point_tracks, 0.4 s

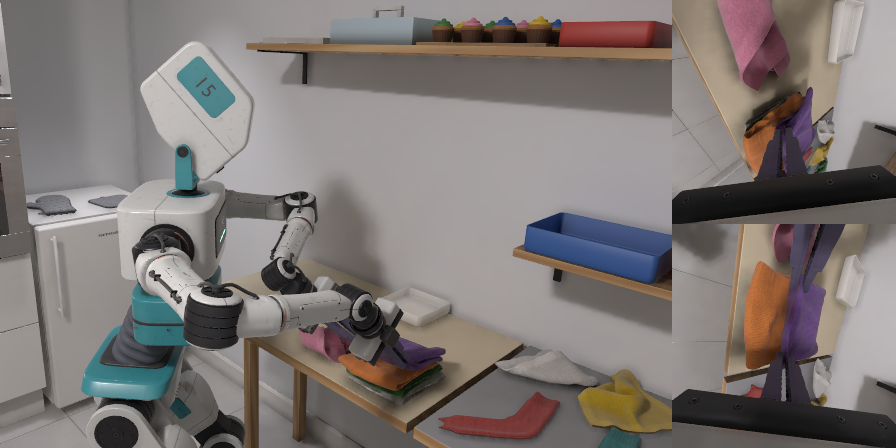R 145 304 1249, 44 59 68, 51 -78 35, 7. L 51 274 1337, 69 63 35, 52 -77 36, 7. Base. Camera 1514, 4 -96 -28
0: (379.3, 334.5, 1.167)
1: (397.1, 364.3, 1.244)
2: (402.8, 353.8, 1.253)
10: (321.1, 308.8, 1.295)
11: (359.3, 332.8, 1.342)
12: (353.5, 342.5, 1.332)
base: (0.000, 0.000, 0.000)

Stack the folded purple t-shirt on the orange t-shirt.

0: (378.2, 338.6, 1.166)
1: (397.1, 366.2, 1.245)
2: (401.3, 358.4, 1.251)
10: (319.8, 312.3, 1.294)
11: (358.1, 336.2, 1.341)
12: (352.5, 345.6, 1.332)
